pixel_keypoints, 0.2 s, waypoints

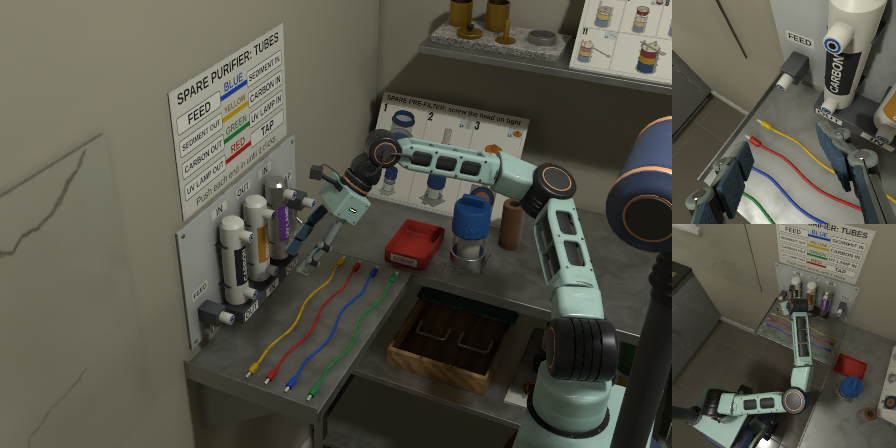R -74 66 1654, -60 77 23, -35 -51 78, 68. Base. Camera 1189, 0 -84 -54

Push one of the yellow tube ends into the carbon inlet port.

R486503514463587514447560505 B500500500
